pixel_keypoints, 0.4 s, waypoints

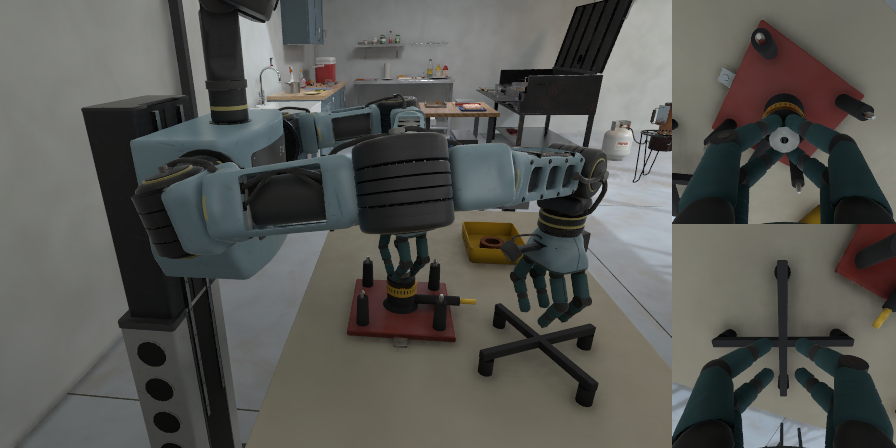R 322 131 664, 2 93 38, -30 -36 89, 24, tips 19 -20 131, 19 20 131, -19 20 131, -19 -19 131. L 124 86 806, 2 93 38, -41 -34 85, 3, tips 19 9 129, 19 -10 130, -19 -7 130, -19 10 130. Base. Camera 474, -2 -93 -38

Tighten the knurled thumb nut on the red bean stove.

R719519501717637497695613503t500500500i500500500m500500500r500500500 L567478500563563497566570502t499496499i500510496m500509496r500491496 B500500500
